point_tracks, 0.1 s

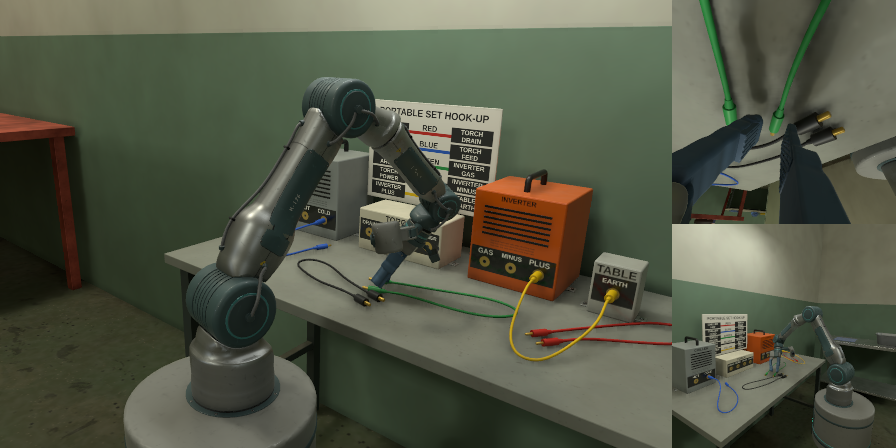R 106 139 1335, -54 77 34, -36 16 -92, 28. Base. Camera 1405, 2 -96 -29
0: (406.4, 242.2, 1.294)
1: (380.8, 276.9, 1.357)
2: (375.3, 281.8, 1.313)
base: (0.000, 0.000, 0.000)

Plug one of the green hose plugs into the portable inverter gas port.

0: (403.5, 248.8, 1.300)
1: (378.2, 283.0, 1.363)
2: (372.5, 288.0, 1.320)
